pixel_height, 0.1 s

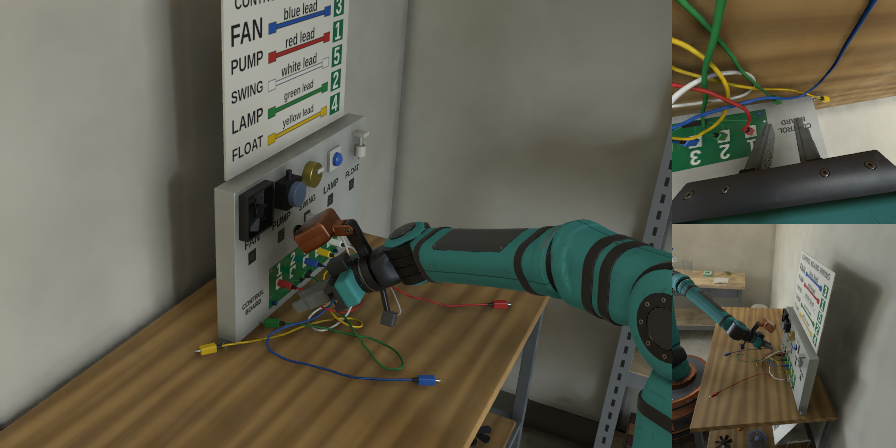R -25 705 1167, -80 56 22, -26 0 -96, 28. Base. Camera 778, 2 43 90, 100 -4 0

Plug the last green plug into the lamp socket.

R286308047500498500500 B500500500
